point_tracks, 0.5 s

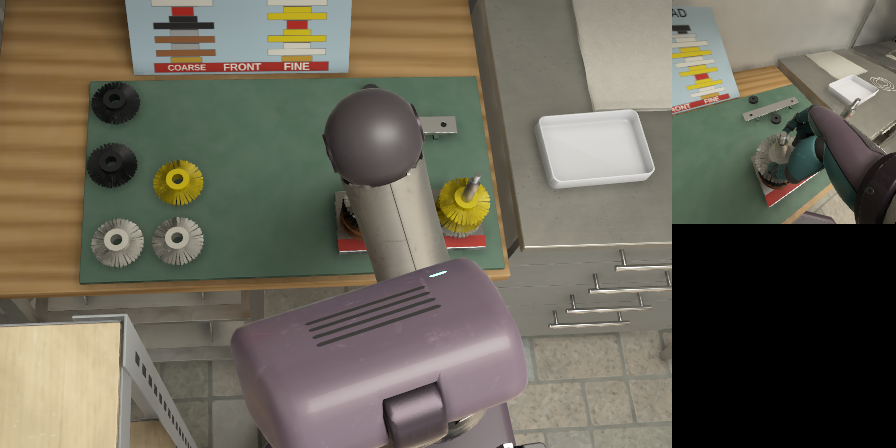R 63 -59 1387, -43 1 90, 69 -65 33, 33, tips 15 14 124, 15 80 126, 7 43 73, -10 41 64, -21 38 58. Base. Camera 1411, 8 -39 -92
0: (409.6, 183.9, 1.278)
1: (362.3, 197.7, 1.378)
2: (383.6, 177.6, 1.396)
3: (0.015, 0.014, 0.124)
4: (0.015, 0.080, 0.126)
5: (0.007, 0.043, 0.073)
6: (-0.010, 0.041, 0.064)
7: (-0.021, 0.038, 0.058)
base: (0.000, 0.000, 0.000)

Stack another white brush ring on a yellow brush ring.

0: (384.5, 167.1, 1.221)
1: (335.6, 187.8, 1.317)
2: (355.0, 164.3, 1.336)
4: (0.015, 0.079, 0.126)
5: (0.007, 0.044, 0.074)
6: (-0.010, 0.040, 0.066)
7: (-0.021, 0.038, 0.059)
